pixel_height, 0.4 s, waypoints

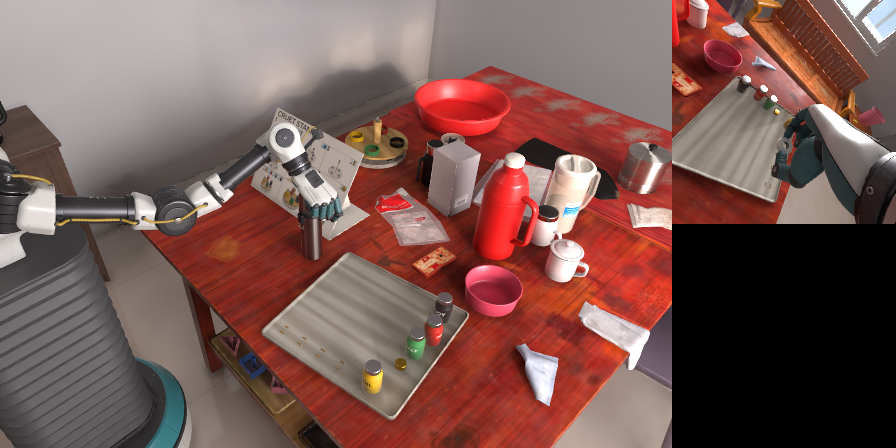R -32 816 1003, 0 100 0, 78 0 -63, 11, tips 17 28 107, 18 64 108, 6 45 66, -10 41 59, -22 41 54. Base. Camera 1124, 0 64 77, 100 0 0

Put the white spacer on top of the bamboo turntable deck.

R323218307500500500496t500502499i500495498m500500500r500500500l501500500 B519623456
